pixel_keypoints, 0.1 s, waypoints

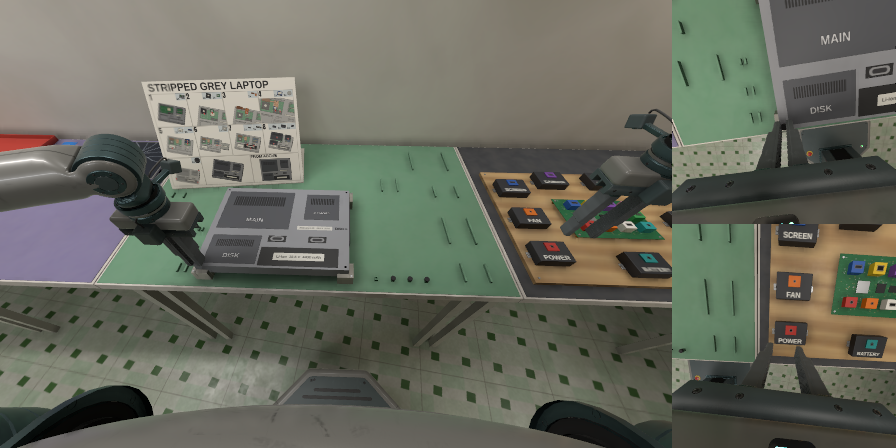R 517 11 513, 0 62 79, 99 10 -8, 40. L -319 79 551, 0 63 78, 100 3 -3, 10. Base. Camera 548, 0 -62 -78

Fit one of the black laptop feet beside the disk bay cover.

R797444501 L332507515365554512356553513 B500500500
